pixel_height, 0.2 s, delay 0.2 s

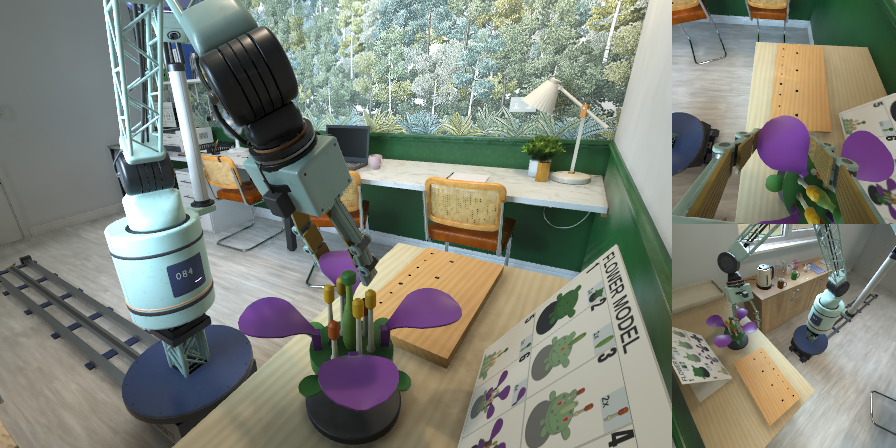R 0 289 540, 29 90 33, 75 0 -66, 91. Camera 493, -2 37 93, 100 4 0

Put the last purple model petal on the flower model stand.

R342262201500500500491
